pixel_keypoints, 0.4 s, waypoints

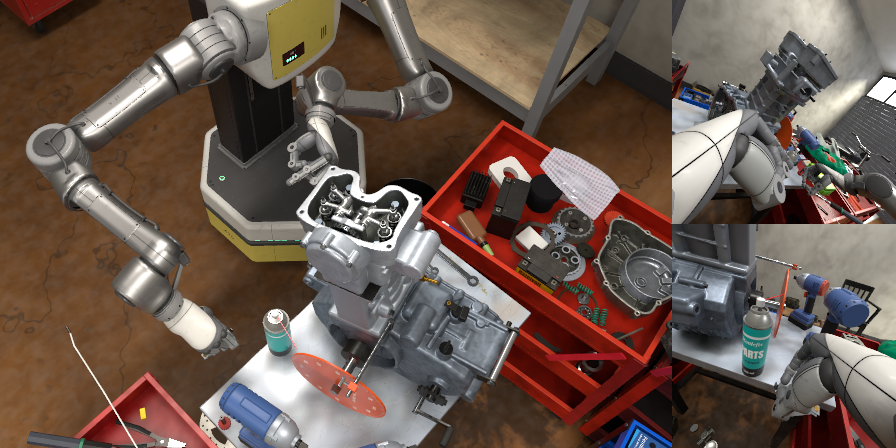R -225 227 1355, 27 30 91, 68 61 -41, 0, tips 18 40 122, 19 62 124, 7 47 71, -11 45 64. L -90 -87 1341, -67 74 -10, -70 -58 42, 0, tips 23 -48 87, 19 -50 134, 6 -47 81, -11 -43 72. Camera 1361, 1 -51 -86

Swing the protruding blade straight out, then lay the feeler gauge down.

R352606497389600494396614491t500503499i501496498m500500500r500499500 L491378499449437499456445499t500500500i500499501m500500500r500500501
